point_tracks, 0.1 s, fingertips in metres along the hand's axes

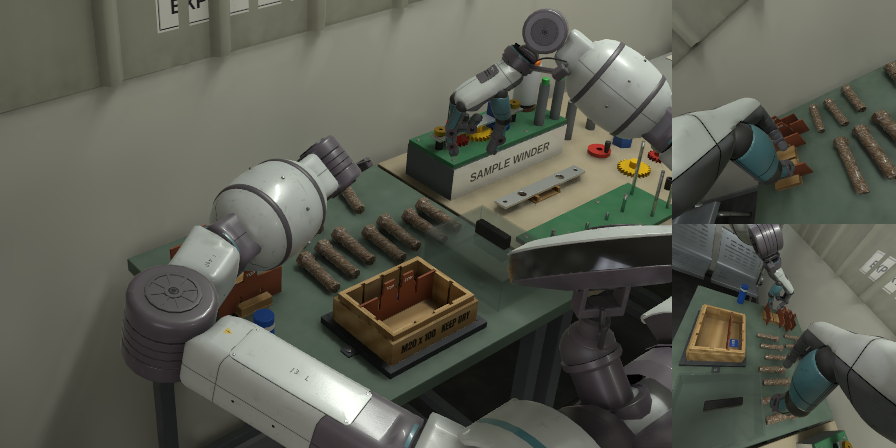R 261 -148 1840, -4 83 55, -99 5 -15, 34, tips 22 21 153, 22 95 155, 8 55 93. L -104 25 1760, -9 79 60, 75 45 -49, 8, tips 22 -38 153, 23 -79 155, 9 -54 92. Base. Camera 1126, 3 -84 -55
0: (479.7, 87.8, 1.774)
1: (485.7, 144.7, 1.844)
2: (458.4, 145.8, 1.836)
3 thumb: (0.022, 0.021, 0.153)
4 index: (0.022, 0.095, 0.155)
5 middle: (0.008, 0.055, 0.093)
10: (281.2, 182.7, 1.687)
11: (283.4, 240.1, 1.753)
12: (272.3, 233.1, 1.767)
13 thumb: (0.022, -0.038, 0.153)
14 index: (0.023, -0.079, 0.155)
15 middle: (0.009, -0.054, 0.092)
base: (0.000, 0.000, 0.000)

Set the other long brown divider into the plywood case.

0: (479.6, 87.6, 1.774)
1: (485.6, 144.6, 1.844)
2: (458.4, 145.7, 1.836)
5 middle: (0.008, 0.055, 0.092)
10: (252.6, 178.3, 1.704)
11: (255.9, 235.4, 1.770)
12: (245.0, 228.3, 1.783)
15 middle: (0.009, -0.055, 0.092)
